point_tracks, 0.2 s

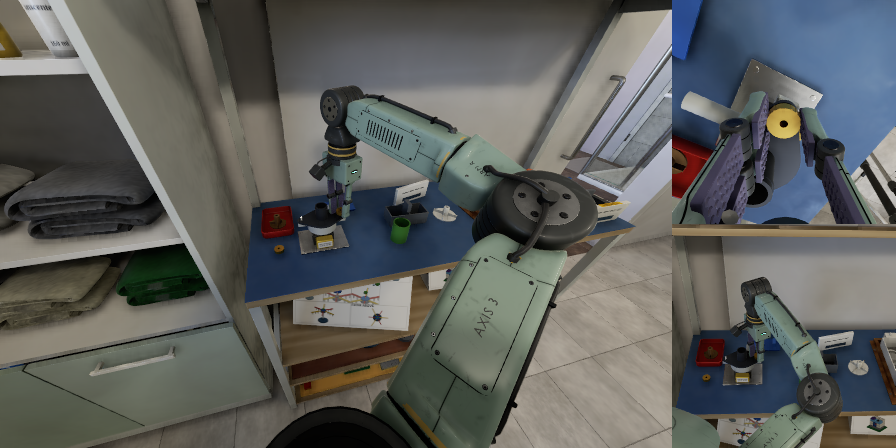R 13 -42 613, 0 78 63, 64 48 -60, 24. Camera 454, 0 -78 -63
0: (340.8, 164.7, 0.538)
1: (334.7, 203.6, 0.626)
2: (345.6, 210.9, 0.600)

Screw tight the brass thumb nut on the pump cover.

0: (341.0, 164.6, 0.538)
1: (338.6, 203.1, 0.628)
2: (341.9, 211.2, 0.599)
